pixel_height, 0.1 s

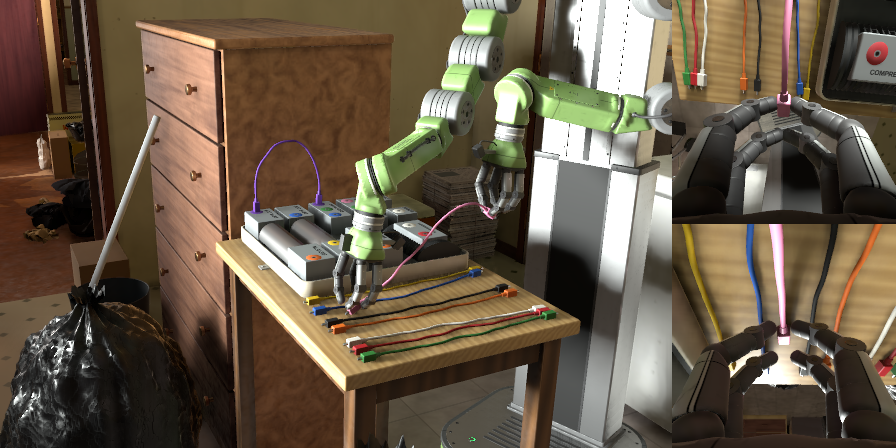R 38 606 1356, -17 98 -10, 48 0 -88, 14, tips 19 -15 147, 18 15 147, -18 14 147, -18 -15 146. L 347 467 1532, -13 99 -6, -49 -1 87, 9, tips 18 12 146, 18 -13 146, -18 -7 144, -18 5 144. Base. Camera 636, 0 31 95, 100 0 0

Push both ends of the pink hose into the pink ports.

R353299030500500500490t500505500i500495500m500495500r500505500 L494207169500500500491t500493497i500511496m500505498r500495498 B500500500
